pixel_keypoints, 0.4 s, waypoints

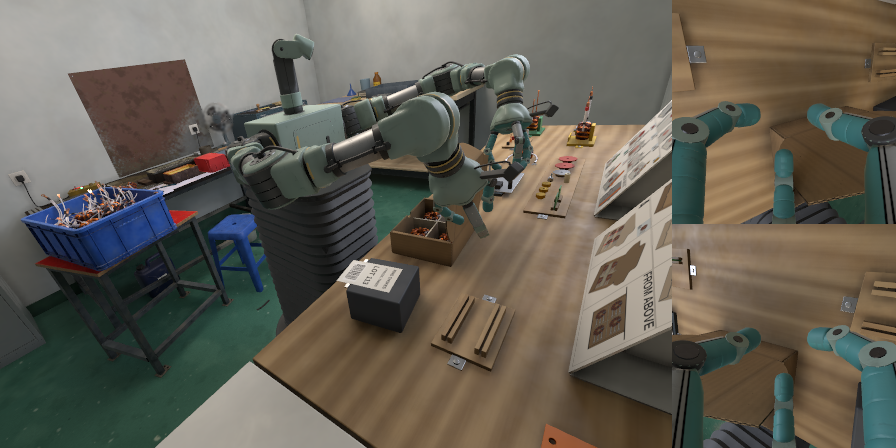R 265 -11 602, 57 57 59, -69 72 -3, 46, tips 0 -31 147, 27 16 146, -27 16 146. L 450 -153 812, 1 100 -4, -19 -4 -98, 46, tips 0 31 147, 27 -16 146, -27 -16 147. Base. Camera 472, -16 -88 -46

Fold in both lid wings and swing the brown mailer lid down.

R588425557625465550601504550t500500500i500500500m500500500 L652342536657404539650412536t500500500i500501500m500500500 B500500500
